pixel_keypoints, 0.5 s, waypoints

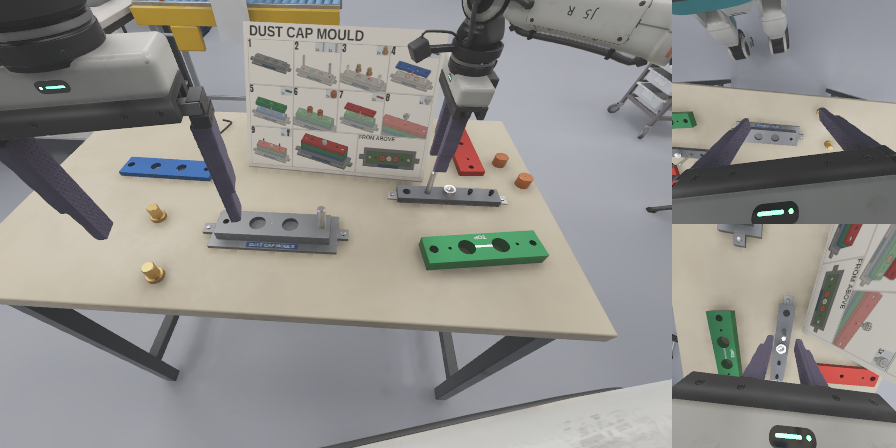R 201 -130 566, 0 63 77, 6 -77 63, 40. L -182 -9 315, 0 63 77, -98 14 -11, 128. Base. Camera 467, 0 -63 -77

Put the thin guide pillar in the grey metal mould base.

R611353580597445570592417565 L262334499
